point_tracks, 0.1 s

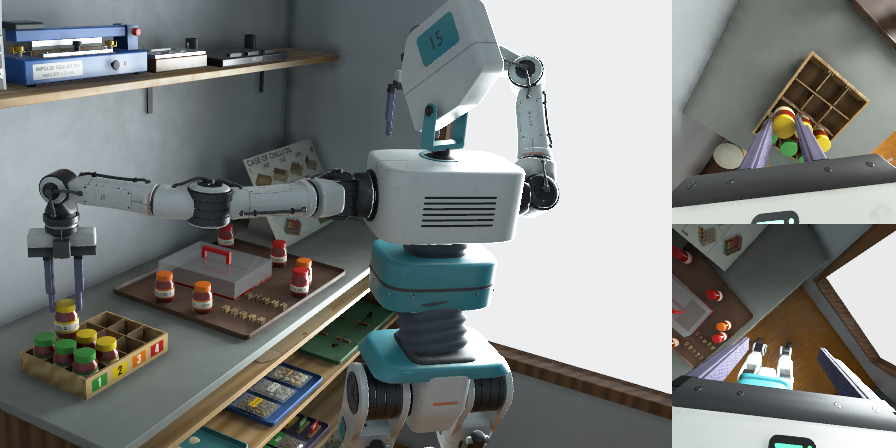R 213 -255 1990, -8 94 33, 97 -1 25, 128. L -568 169 1505, -8 94 33, 95 -3 30, 40. Base. Camera 1679, 8 -94 -33
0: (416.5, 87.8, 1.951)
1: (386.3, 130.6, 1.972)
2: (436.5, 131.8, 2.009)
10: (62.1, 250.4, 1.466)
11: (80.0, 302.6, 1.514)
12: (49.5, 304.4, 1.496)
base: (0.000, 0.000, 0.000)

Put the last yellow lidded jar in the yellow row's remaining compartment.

0: (416.6, 87.9, 1.951)
1: (386.4, 130.6, 1.972)
2: (436.6, 131.8, 2.009)
10: (62.8, 263.1, 1.475)
11: (70.6, 315.2, 1.517)
12: (60.3, 315.8, 1.511)
